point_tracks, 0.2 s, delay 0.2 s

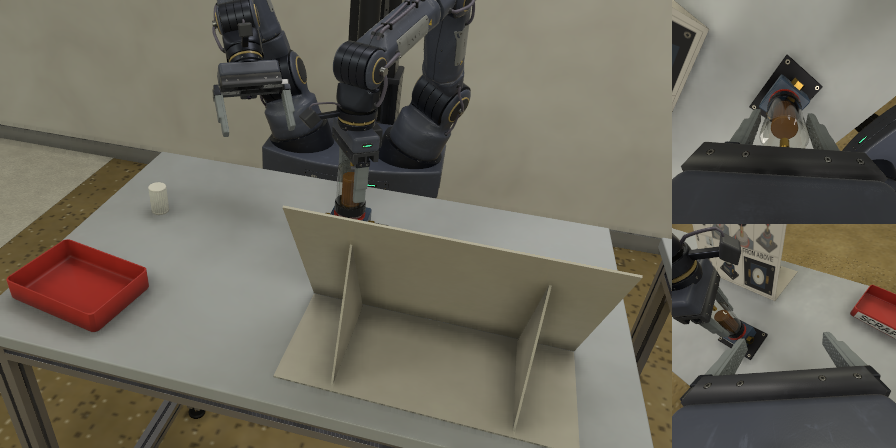R -141 -179 1100, 21 95 -24, -95 14 -28, 110. L 29 -71 1101, -5 83 55, -32 -54 78, 65. Base. Camera 668, 5 -83 -56
0: (246.2, 66.4, 1.129)
1: (292.3, 121.5, 1.119)
2: (221.9, 128.1, 1.082)
10: (355.0, 123.4, 1.035)
11: (343.1, 173.1, 1.135)
12: (359.1, 196.0, 1.068)
base: (0.000, 0.000, 0.000)

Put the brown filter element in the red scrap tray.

0: (246.3, 66.4, 1.130)
1: (292.4, 121.5, 1.119)
2: (221.9, 128.1, 1.082)
10: (354.6, 123.5, 1.035)
11: (343.6, 172.8, 1.136)
12: (358.1, 196.2, 1.068)
